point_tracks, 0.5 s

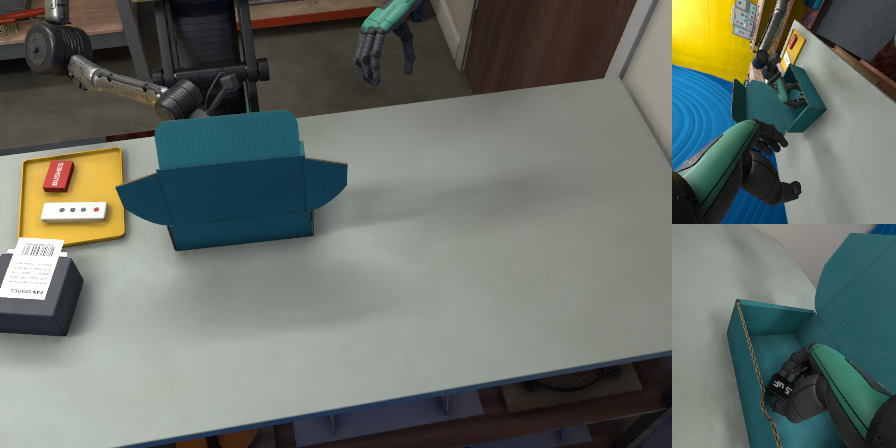R -167 -57 1336, 3 53 85, 79 51 -34, 27, tips 15 25 125, 21 67 125, 4 67 125, -12 66 122, -27 63 109. L 92 -264 1245, 19 89 41, 93 -29 20, 54, tips 15 -12 125, 21 -82 125, 4 -82 125, -13 -83 122, -28 -85 109. Base. Camera 1885, 1 -57 -82
0: (236.1, 152.8, 1.234)
1: (236.0, 186.0, 1.344)
2: (254.8, 198.4, 1.328)
3: (0.015, 0.025, 0.125)
4: (0.021, 0.067, 0.125)
5: (0.004, 0.067, 0.125)
6: (-0.012, 0.066, 0.122)
7: (-0.027, 0.063, 0.109)
10: (376.8, 0.1, 1.196)
11: (408.0, 65.4, 1.252)
12: (368.5, 76.1, 1.237)
13: (0.015, -0.012, 0.125)
14: (0.021, -0.082, 0.125)
15: (0.004, -0.082, 0.125)
16: (-0.013, -0.083, 0.122)
17: (-0.028, -0.085, 0.109)
base: (0.000, 0.000, 0.000)

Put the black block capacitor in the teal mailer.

0: (235.8, 152.1, 1.232)
1: (234.9, 184.5, 1.343)
2: (255.1, 198.1, 1.326)
3: (0.015, 0.023, 0.125)
4: (0.021, 0.069, 0.125)
5: (0.004, 0.069, 0.125)
6: (-0.012, 0.068, 0.122)
7: (-0.027, 0.065, 0.109)
10: (377.1, 0.4, 1.196)
11: (408.2, 65.7, 1.252)
12: (368.7, 76.4, 1.237)
14: (0.021, -0.081, 0.126)
15: (0.004, -0.081, 0.125)
